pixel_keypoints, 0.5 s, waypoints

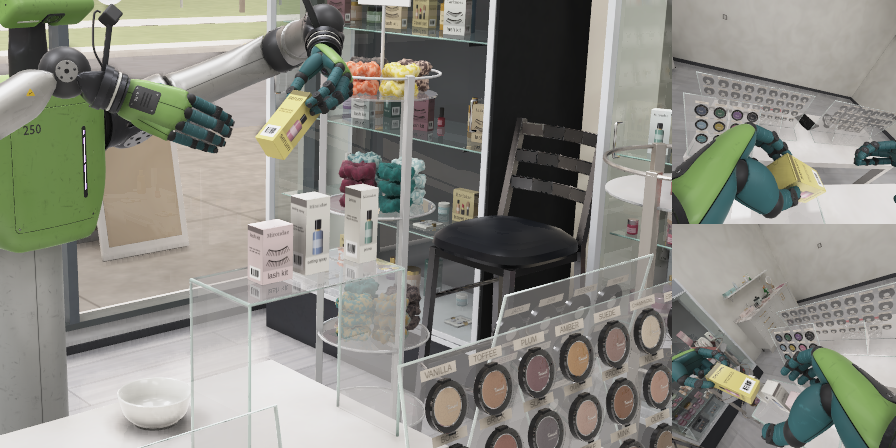R -197 -157 1648, 51 25 83, 80 22 -56, 68, tips 15 5 125, 21 88 125, 4 88 125, -12 89 122, -27 91 109. L -53 -197 1768, -54 73 -42, -76 -21 61, 34, tips 15 -21 124, 24 -70 126, 6 -71 125, -10 -43 55, -22 -42 51. Camera 822, 2 -97 -25

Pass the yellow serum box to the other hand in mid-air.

R320341515356333513399351511t500500500i500500500m500500500r500501500l500501500 L495278520441315503459322509t502478494i499511498m499510497r500500500l501501501
